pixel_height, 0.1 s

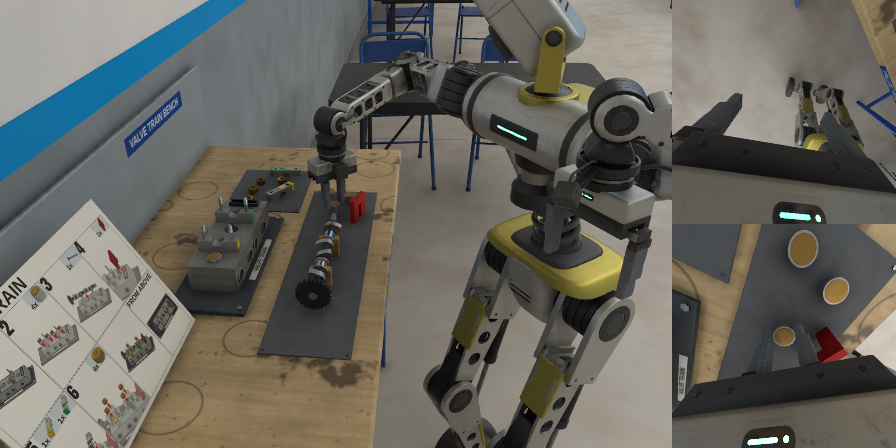R -30 703 1314, 0 100 0, 85 0 53, 29. L 309 453 654, 0 100 0, -46 0 89, 110. Base. Camera 745, -2 50 86, 100 4 0

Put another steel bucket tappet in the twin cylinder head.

R321195069500510500492 L585263292 B500500500
